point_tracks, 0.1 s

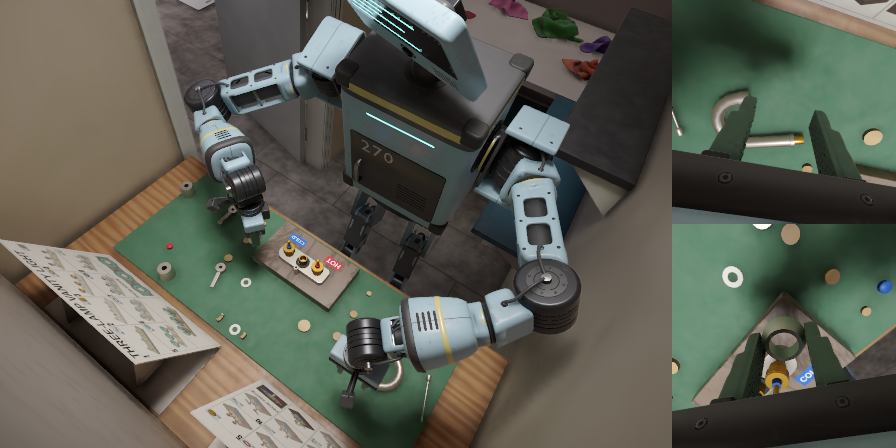R -217 29 1087, -8 58 81, -32 -78 53, 37. L 38 330 894, -8 58 81, -84 -48 26, 50. Base. Camera 1058, 7 -58 -81
0: (248.7, 206.2, 0.990)
1: (255.2, 242.9, 1.071)
2: (250.7, 225.6, 1.102)
10: (359.2, 357.4, 0.797)
11: (338.9, 365.7, 0.903)
12: (366.1, 384.0, 0.885)
base: (0.000, 0.000, 0.000)

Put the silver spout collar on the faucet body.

0: (270.0, 209.2, 0.979)
1: (274.9, 245.1, 1.062)
2: (270.2, 229.3, 1.090)
10: (359.3, 357.5, 0.797)
11: (338.9, 365.7, 0.903)
12: (366.2, 384.0, 0.885)
